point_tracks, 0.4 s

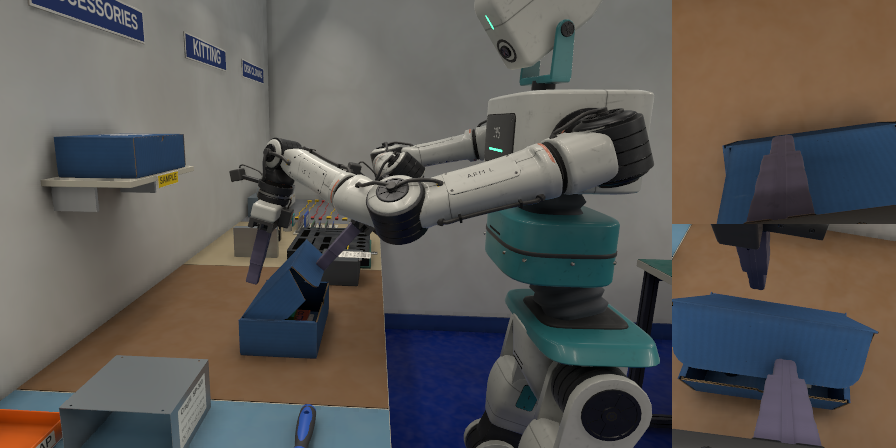R -26 82 1006, -65 73 22, 8 -22 97, 0. L -170 109 971, -27 94 22, 8 -21 97, 0. Base. Camera 449, 1 -98 -21
0: (359.8, 220.2, 0.980)
1: (322.4, 262.8, 0.996)
2: (323.4, 260.0, 1.016)
10: (266.1, 221.2, 0.944)
11: (253.6, 274.3, 0.981)
12: (251.2, 277.4, 0.961)
base: (0.000, 0.000, 0.000)

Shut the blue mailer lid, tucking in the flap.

0: (359.4, 220.5, 0.980)
1: (322.1, 263.1, 0.996)
2: (323.1, 260.4, 1.016)
10: (263.0, 218.9, 0.960)
11: (255.6, 272.3, 0.997)
12: (253.2, 275.3, 0.977)
